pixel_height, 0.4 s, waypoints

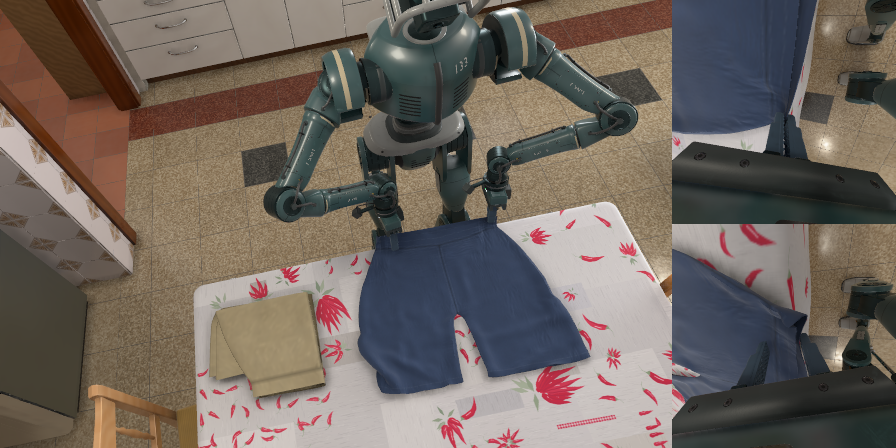R 17 1377 760, 10 95 -29, -29 31 91, 43. L 319 1376 822, -1 95 -30, -3 30 95, 3. Base. Camera 1404, -9 85 51, 99 11 0

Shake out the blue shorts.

R391240028500500500512 L490216029500500500502
